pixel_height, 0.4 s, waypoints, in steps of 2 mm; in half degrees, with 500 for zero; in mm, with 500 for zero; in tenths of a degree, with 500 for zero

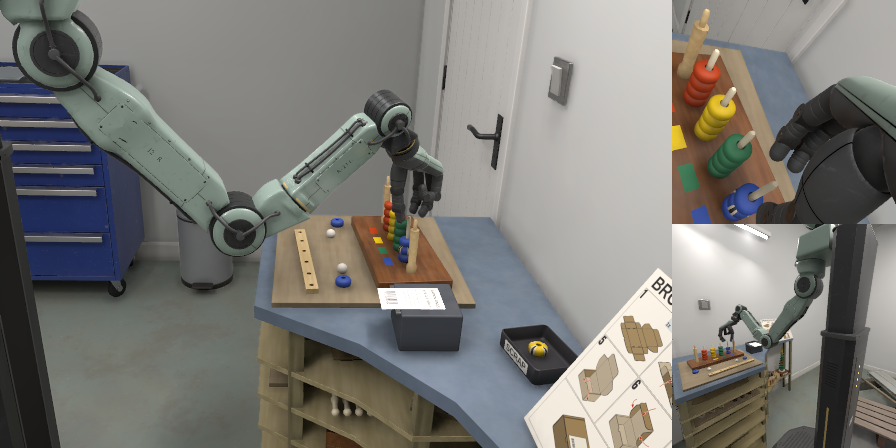R 174 500 1248, 0 100 -1, 68 0 73, 40, tips 19 27 148, 31 86 150, 8 87 150, -13 48 80. Base. Camera 1474, 1 39 92, 100 -4 0

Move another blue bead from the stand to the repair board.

R407236456500500500500t500500500i500501500m500501500r500500500
